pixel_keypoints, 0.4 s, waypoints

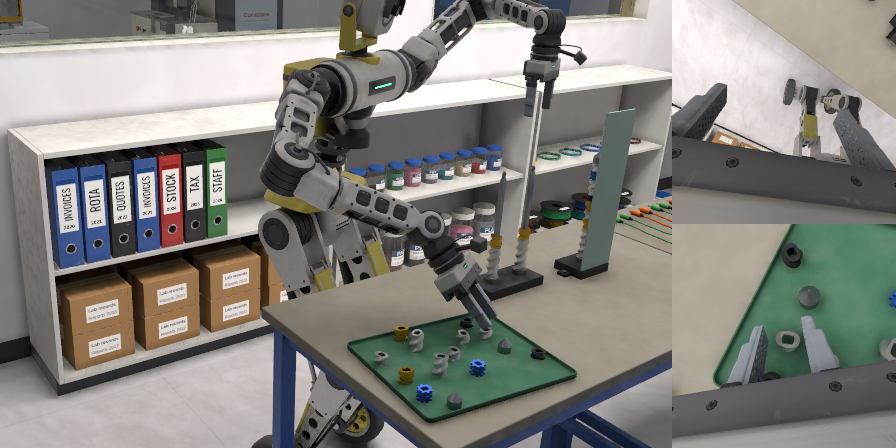R 290 179 1502, 57 82 1, -42 31 -85, 36. L 504 -290 1955, -4 93 36, -56 27 -78, 110. Base. Camera 741, 4 -93 -36

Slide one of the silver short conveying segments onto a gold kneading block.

R612579507 L706254500 B500500500
